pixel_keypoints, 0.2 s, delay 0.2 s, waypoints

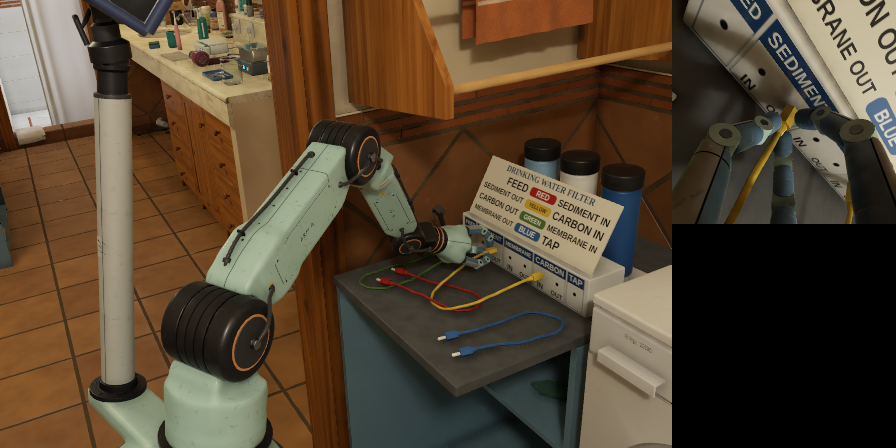R 346 62 1560, 80 17 57, 59 -4 -81, 13, tips 0 -11 148, 17 10 146, -11 5 148. Base. Camera 1487, -7 -91 -41

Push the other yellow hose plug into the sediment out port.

R615524503648536499653536506t500512495i500500500m516491492 B500500500
